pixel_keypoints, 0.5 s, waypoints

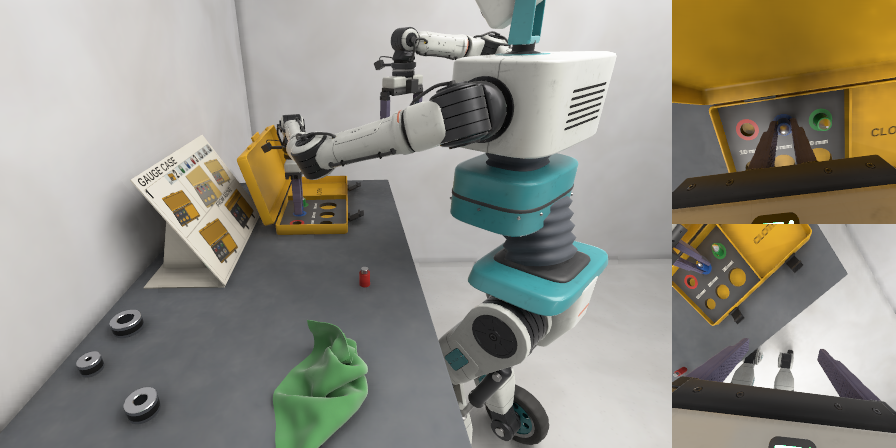R 198 -276 1141, 3 90 43, 76 -30 58, 128. L -117 -50 1180, 3 90 43, 2 -44 90, 24. Base. Camera 497, -3 -90 -43

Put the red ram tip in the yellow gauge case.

R565303500 L458412492463462497460472488 B500500500
